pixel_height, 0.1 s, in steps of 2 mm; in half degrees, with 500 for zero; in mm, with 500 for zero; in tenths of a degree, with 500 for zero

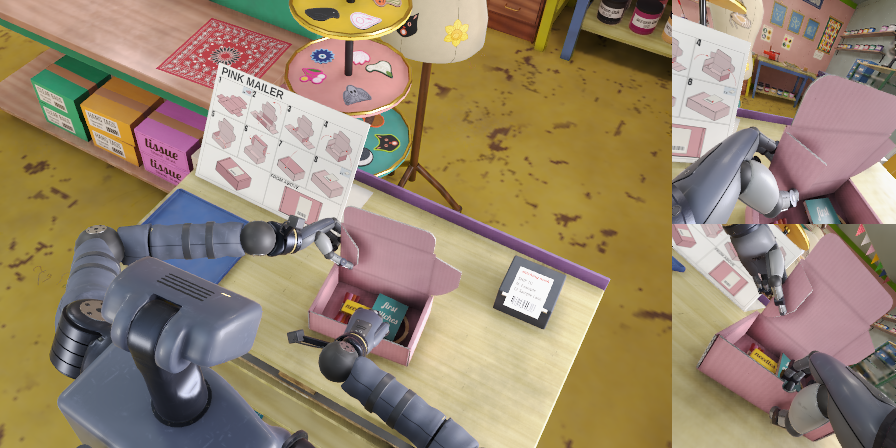R 73 1289 777, 14 96 25, 39 -29 87, 28, tips 15 26 125, 23 68 126, 6 68 126, -10 39 66, -21 39 60. L 52 1208 934, 77 57 -29, -36 3 -93, 23, tips 12 -19 124, 24 -56 126, 6 -57 125, -10 -40 66, -21 -39 60. Base. Camera 2190, 1 76 64, 100 -1 0

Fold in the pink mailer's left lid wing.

R361340443499500502501t500500500i500500500m500500500r499500505l500500500 L354252490500500500496t502500500i500504500m500505500r500500500l500500500 B500500500
